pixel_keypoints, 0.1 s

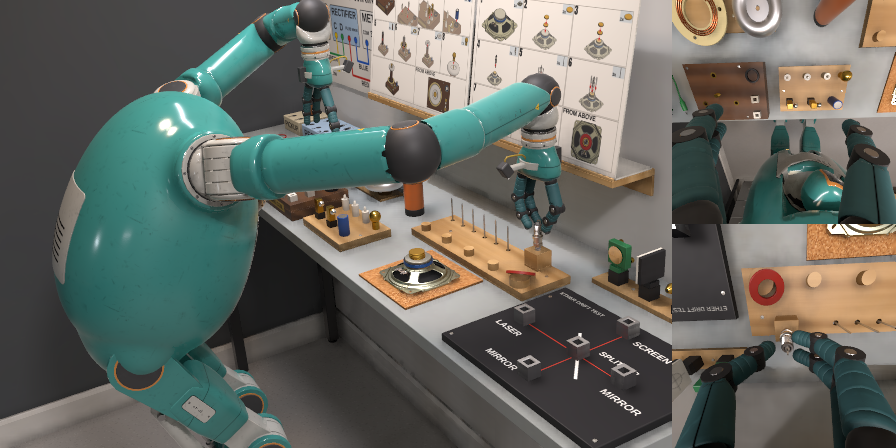R 366 -4 1453, 10 92 39, -46 -30 84, 18, tips 0 -18 146, 12 17 147, -12 17 147. L -28 -216 1757, 10 92 39, 37 33 -87, 126, tips 0 75 145, 12 -74 147, -12 -74 147. Base. Camera 1527, -10 -92 -39

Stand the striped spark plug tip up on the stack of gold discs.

R700405501709505500693494503t500500500i500499500m500499500 L481270500
